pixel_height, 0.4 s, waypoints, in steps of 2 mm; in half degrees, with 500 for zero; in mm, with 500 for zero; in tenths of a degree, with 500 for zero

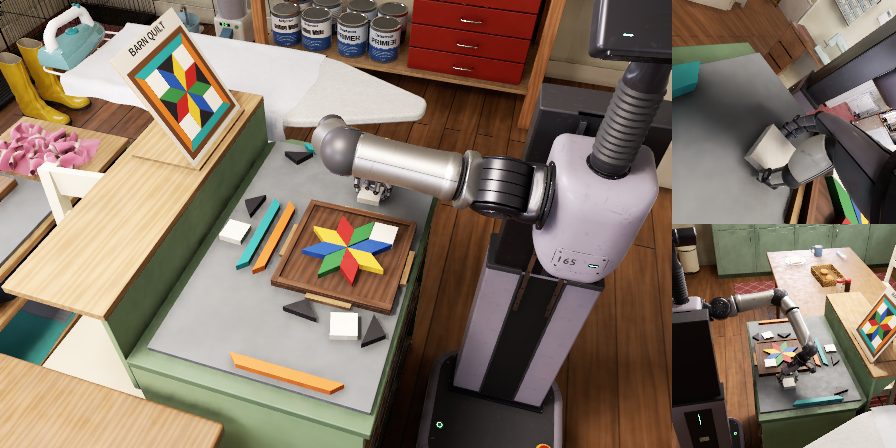R 88 966 1058, 0 100 0, 95 0 -30, 51, tips 13 7 105, 20 71 105, 5 71 105, -8 34 54. Base. Camera 1846, 0 71 70, 100 0 0

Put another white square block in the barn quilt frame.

R370185449500500500484t501516498i499491499m500492499r500500497 B500500500
